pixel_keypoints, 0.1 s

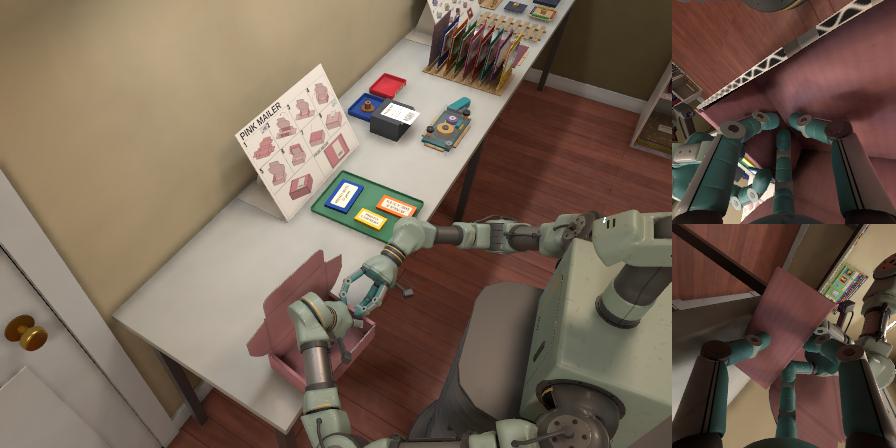R 43 207 1217, -61 77 -22, -21 -41 -89, 40, tips 0 -26 147, 21 20 147, -21 19 147. L 26 246 1222, 33 26 91, -54 84 -4, 13, tips 0 15 147, 12 -8 146, -13 -8 146. Base. Camera 1105, 0 -66 -75

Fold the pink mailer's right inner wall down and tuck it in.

R543575508518637505514630517t500507499i494460487m503460488 L494640504506656503515635503i502495501m499497501 B500500500
